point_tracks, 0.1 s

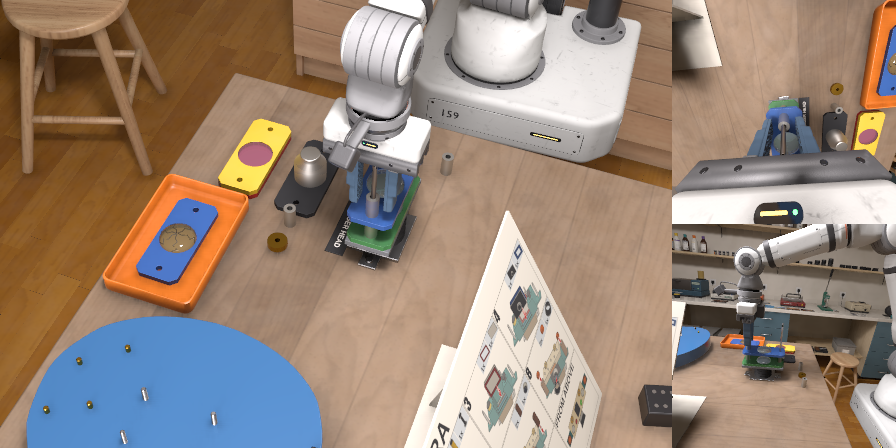R 44 -35 1183, -1 65 76, -94 -28 22, 32. Camera 1011, 2 -64 -76
0: (376.5, 120.1, 1.091)
1: (392.9, 199.7, 1.177)
2: (351.5, 187.9, 1.188)

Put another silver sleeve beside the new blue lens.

0: (377.6, 98.0, 1.067)
1: (394.2, 180.9, 1.153)
2: (352.0, 169.0, 1.164)
